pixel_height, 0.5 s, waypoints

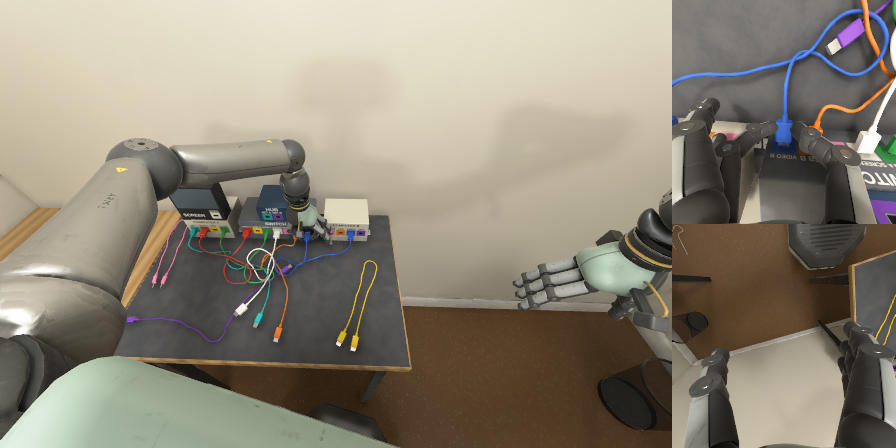R 413 428 197, 0 100 0, -97 0 26, 126, tips 0 -75 145, 23 74 147, 0 74 147, -23 74 147. L -97 648 526, 5 100 2, -100 4 4, 13, tips 0 16 144, 23 -78 145, 0 -14 145, -23 -77 145. Base. Camera 703, 0 74 67, 100 0 0

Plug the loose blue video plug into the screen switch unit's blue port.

R568300275500500500500i500500500m500500500r500500500 L306235057500496499487t500472485i500499500m500540473r500500500 B500500500
